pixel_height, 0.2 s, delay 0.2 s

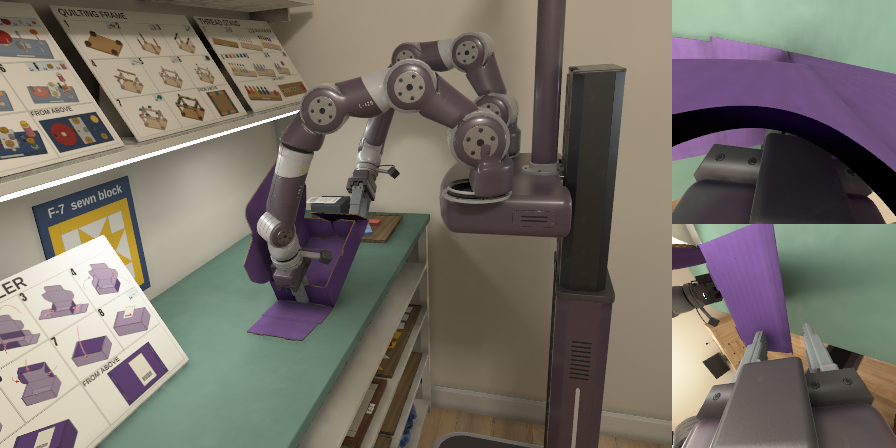R 28 420 1343, -25 72 -64, 26 69 68, 52. L -119 533 1108, 14 90 41, 35 -43 83, 7. Base. Camera 561, -2 31 95, 100 8 0

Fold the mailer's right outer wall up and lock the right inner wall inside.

R356218137499500501501 L304294025485500505494 B500500500
